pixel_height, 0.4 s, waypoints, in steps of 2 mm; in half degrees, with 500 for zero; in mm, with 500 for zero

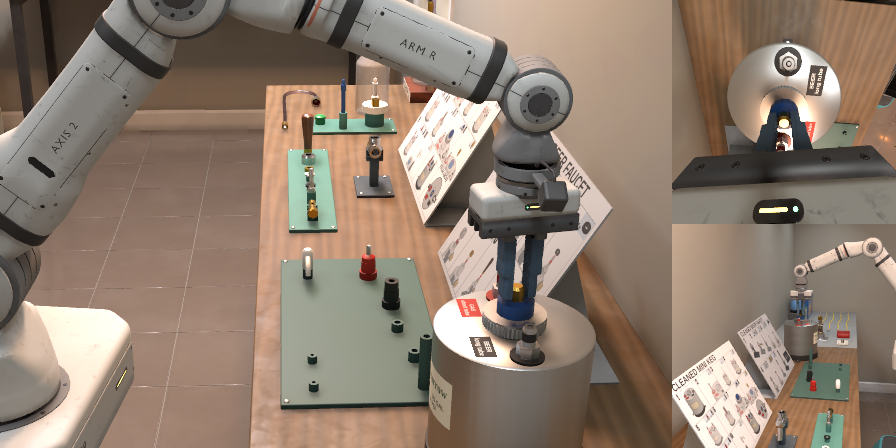R 208 514 995, 1 100 -1, -98 1 -21, 17. Camera 1556, 0 40 91, 100 -1 0

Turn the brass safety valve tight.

R516285521501569500494
